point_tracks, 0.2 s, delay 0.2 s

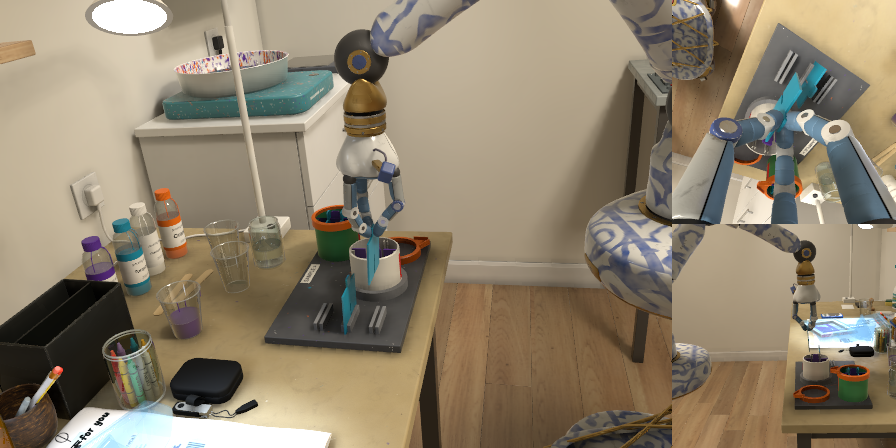R 53 5 929, 7 92 39, -96 -4 28, 0, tips 0 -9 146, 5 4 145, -6 4 145. Camera 566, -11 -90 -41
0: (365.6, 150.2, 0.882)
1: (376.3, 226.7, 0.926)
2: (363.5, 226.2, 0.932)
3: (0.000, -0.009, 0.146)
4: (0.005, 0.004, 0.145)
5: (-0.006, 0.004, 0.145)

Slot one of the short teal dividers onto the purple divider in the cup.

0: (365.1, 121.1, 0.948)
1: (380.5, 194.9, 0.982)
2: (363.5, 195.3, 0.991)
3: (0.000, 0.007, 0.137)
4: (-0.013, -0.008, 0.131)
5: (0.012, -0.007, 0.132)
